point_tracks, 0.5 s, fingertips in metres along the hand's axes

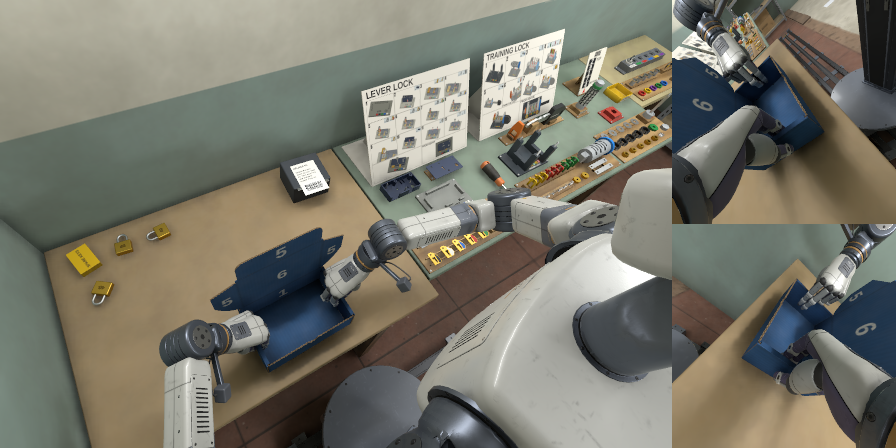R 9 187 941, -13 51 85, -84 40 -37, 6, tips 16 40 124, 22 61 127, 4 61 126, -9 36 57, -18 29 67. L -191 283 853, -12 51 85, -85 39 -35, 6, tips 17 -45 125, 25 -66 129, 10 -66 134, -9 -38 58, -21 -38 54. Base. Camera 934, 12 -52 -84
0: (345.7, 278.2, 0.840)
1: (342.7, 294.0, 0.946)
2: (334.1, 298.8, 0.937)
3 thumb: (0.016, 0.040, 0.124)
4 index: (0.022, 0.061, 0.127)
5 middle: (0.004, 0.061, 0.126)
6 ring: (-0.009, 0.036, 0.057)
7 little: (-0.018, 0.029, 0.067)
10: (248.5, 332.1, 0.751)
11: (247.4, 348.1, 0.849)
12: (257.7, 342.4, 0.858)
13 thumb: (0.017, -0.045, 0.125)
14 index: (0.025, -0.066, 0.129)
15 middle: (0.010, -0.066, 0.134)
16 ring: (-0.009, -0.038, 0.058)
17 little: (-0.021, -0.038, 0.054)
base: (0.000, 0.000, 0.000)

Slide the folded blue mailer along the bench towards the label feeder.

0: (330.3, 248.9, 0.875)
1: (327.9, 267.8, 0.980)
2: (321.6, 271.4, 0.972)
3 thumb: (0.016, 0.044, 0.123)
4 index: (0.022, 0.057, 0.126)
5 middle: (0.004, 0.058, 0.125)
6 ring: (-0.010, 0.036, 0.058)
7 little: (-0.017, 0.030, 0.065)
10: (236.6, 300.2, 0.782)
11: (238.1, 318.7, 0.881)
12: (245.8, 314.4, 0.888)
13 thumb: (0.018, -0.053, 0.122)
14 index: (0.024, -0.061, 0.128)
15 middle: (0.009, -0.059, 0.132)
16 ring: (-0.009, -0.038, 0.057)
17 little: (-0.021, -0.038, 0.055)
